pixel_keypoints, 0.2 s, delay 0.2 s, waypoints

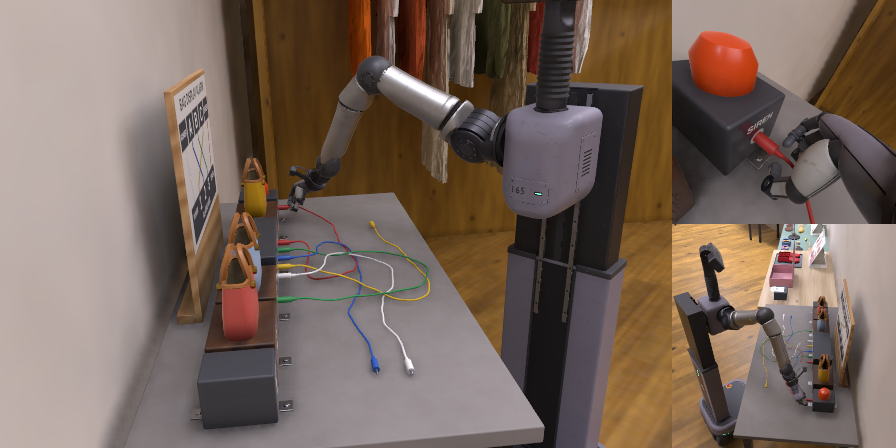R -135 -43 1653, -44 88 19, -27 -33 90, 13, tips 14 21 91, 14 58 91, 6 36 61, -8 33 55. Base. Camera 562, -4 -94 -35

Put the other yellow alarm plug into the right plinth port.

R475411494459471492455463497t500499501i500500501m500500502r500501500 B500500500
